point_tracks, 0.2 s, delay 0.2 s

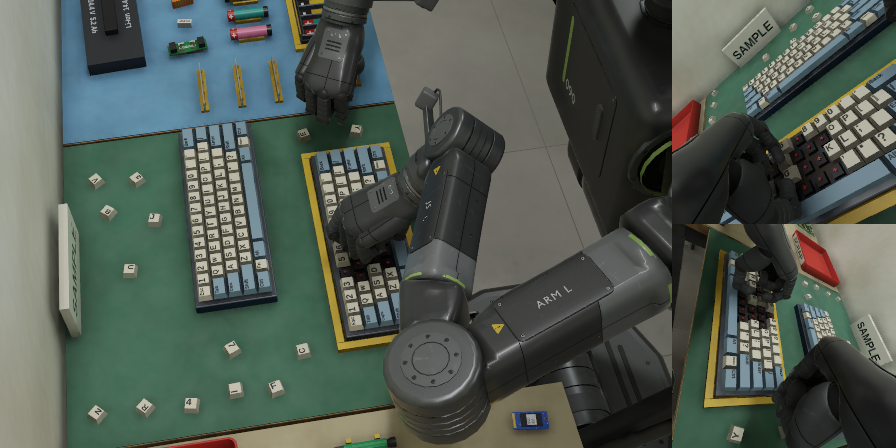R 6 -147 1378, 1 58 82, -35 77 -54, 0, tips 21 44 80, 17 46 124, 6 44 74, -10 41 66, -23 39 60. L 42 26 1305, 1 58 82, 98 -14 10, 9, tips 17 -29 107, 18 -63 108, 6 -43 72, -10 -40 64, -21 -39 58. Base. Camera 1115, -1 -58 -82
0: (339.0, 53.3, 1.280)
1: (342.0, 110.7, 1.383)
2: (337.0, 121.1, 1.372)
3: (0.021, 0.044, 0.080)
4: (0.017, 0.046, 0.124)
5: (0.006, 0.044, 0.074)
6: (-0.010, 0.041, 0.066)
7: (-0.023, 0.039, 0.060)
10: (369.7, 187.2, 1.207)
11: (378.6, 241.5, 1.306)
12: (356.6, 244.8, 1.303)
13: (0.017, -0.029, 0.107)
14: (0.018, -0.063, 0.108)
15: (0.006, -0.043, 0.072)
16: (-0.010, -0.040, 0.064)
17: (-0.021, -0.039, 0.058)
base: (0.000, 0.000, 0.000)

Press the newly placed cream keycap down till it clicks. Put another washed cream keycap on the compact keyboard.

0: (338.9, 53.4, 1.280)
1: (342.0, 110.8, 1.383)
2: (336.9, 121.1, 1.372)
3: (0.021, 0.044, 0.081)
4: (0.017, 0.048, 0.125)
6: (-0.010, 0.040, 0.067)
7: (-0.022, 0.039, 0.060)
10: (315.5, 212.3, 1.162)
11: (326.9, 262.3, 1.265)
12: (306.1, 269.4, 1.259)
13: (0.017, -0.030, 0.107)
14: (0.017, -0.064, 0.108)
15: (0.006, -0.043, 0.074)
16: (-0.010, -0.040, 0.066)
17: (-0.021, -0.039, 0.060)
